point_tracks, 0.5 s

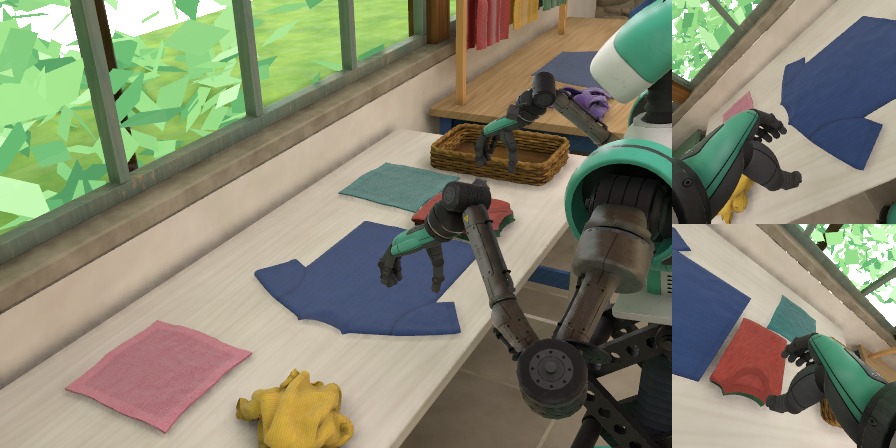R 383 -142 1802, 7 89 45, -74 -25 62, 64, tips 15 8 125, 21 87 125, 4 88 125, -12 87 122, -27 88 109. L 148 105 1394, 7 89 45, 84 19 -51, 65, tips 15 -8 125, 21 -87 125, 4 -88 125, -12 -88 121, -27 -90 109. Base. Camera 880, -7 -89 -45
0: (496.9, 115.2, 1.748)
1: (511.4, 166.9, 1.776)
2: (480.4, 159.7, 1.828)
3: (0.015, 0.008, 0.125)
4: (0.021, 0.087, 0.125)
5: (0.004, 0.088, 0.125)
6: (-0.012, 0.087, 0.122)
7: (-0.027, 0.088, 0.109)
10: (414.0, 221.7, 1.341)
11: (436.1, 285.1, 1.373)
12: (395.1, 274.5, 1.416)
13: (0.015, -0.008, 0.125)
14: (0.021, -0.087, 0.125)
15: (0.004, -0.088, 0.125)
16: (-0.012, -0.088, 0.121)
17: (-0.027, -0.090, 0.109)
base: (0.000, 0.000, 0.000)

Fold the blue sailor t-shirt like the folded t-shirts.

0: (483.1, 139.0, 1.715)
1: (496.8, 190.2, 1.748)
2: (468.3, 184.2, 1.789)
3: (0.014, 0.010, 0.124)
4: (0.021, 0.082, 0.125)
5: (0.004, 0.083, 0.125)
6: (-0.012, 0.081, 0.122)
7: (-0.027, 0.084, 0.109)
10: (420.0, 233.4, 1.387)
11: (438.1, 293.4, 1.423)
12: (404.3, 284.4, 1.460)
13: (0.015, -0.016, 0.125)
14: (0.021, -0.081, 0.125)
15: (0.004, -0.083, 0.125)
16: (-0.012, -0.081, 0.122)
17: (-0.027, -0.083, 0.109)
